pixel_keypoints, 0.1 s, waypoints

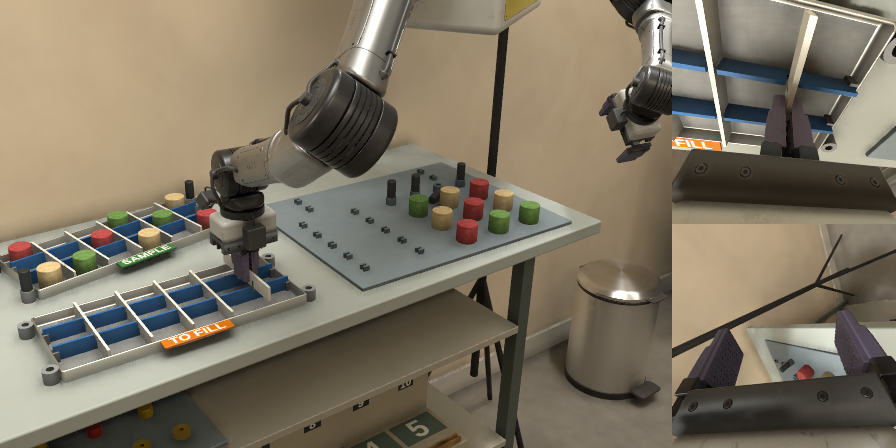R 561 -180 1557, -6 33 94, 23 92 -31, 94. L -147 75 1278, 0 91 42, 84 -23 50, 3. Base. Camera 644, 0 -91 -42

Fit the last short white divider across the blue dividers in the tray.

R806321500 L406472503415570501405575503 B500500500
